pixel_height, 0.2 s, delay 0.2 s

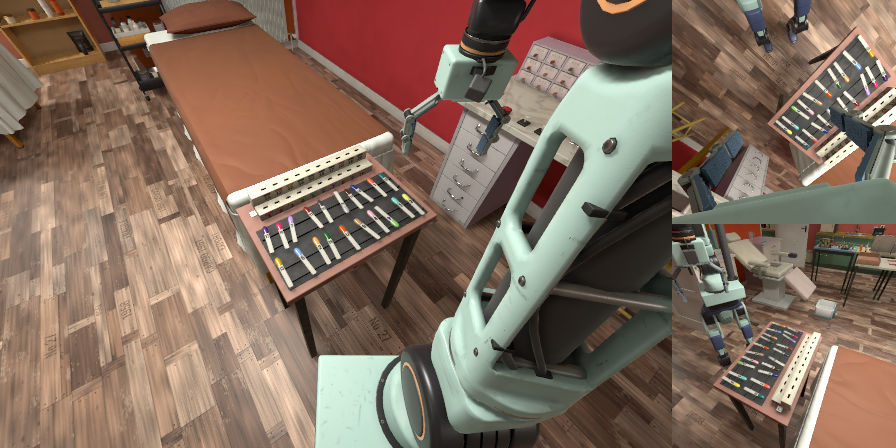R 214 353 450, 0 100 0, -100 0 0, 138. Base. Camera 713, 0 80 61, 100 0 0

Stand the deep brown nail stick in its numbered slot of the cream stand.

R442151360500500500500 B514465548
